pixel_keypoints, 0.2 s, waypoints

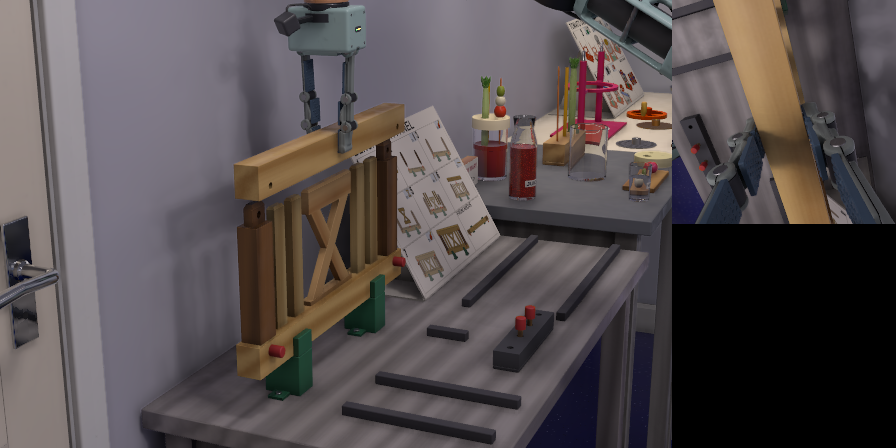R -9 -126 1596, 2 96 27, -90 -10 42, 35. Base. Camera 1419, -2 -96 -28

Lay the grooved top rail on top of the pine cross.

R486244502495369507482368498 B500500500
